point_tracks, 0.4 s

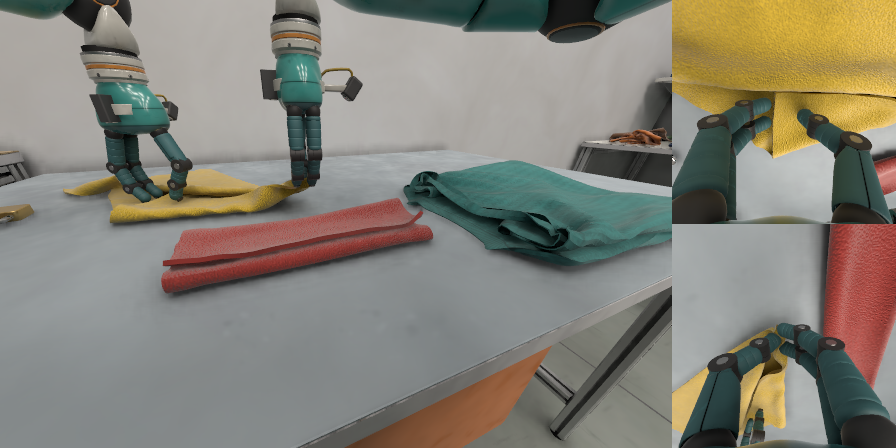R -48 -72 339, -1 90 43, 26 42 -87, 0, tips 0 -12 144, 12 1 146, -12 2 145. L -281 -53 360, 2 90 43, 99 4 -12, 28, tips 0 23 145, 12 -22 147, -12 -22 147. Base. Head -17 26. Camera 294, 0 -90 -44
0: (297.9, 82.6, 0.287)
1: (302.1, 174.1, 0.348)
2: (304.0, 177.2, 0.330)
3: (0.000, -0.012, 0.144)
4: (0.012, 0.001, 0.146)
5: (-0.012, 0.002, 0.145)
10: (129.6, 105.9, 0.308)
11: (174.2, 190.4, 0.357)
12: (147.1, 189.7, 0.363)
13: (0.000, 0.023, 0.145)
14: (0.012, -0.022, 0.147)
15: (-0.012, -0.022, 0.147)
base: (0.000, 0.000, 0.000)
head: (-0.302, 0.451)

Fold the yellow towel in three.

3: (0.000, 0.013, 0.130)
4: (0.012, -0.020, 0.134)
5: (-0.012, -0.016, 0.135)
10: (130.3, 107.7, 0.309)
11: (174.6, 191.7, 0.358)
12: (147.7, 191.0, 0.364)
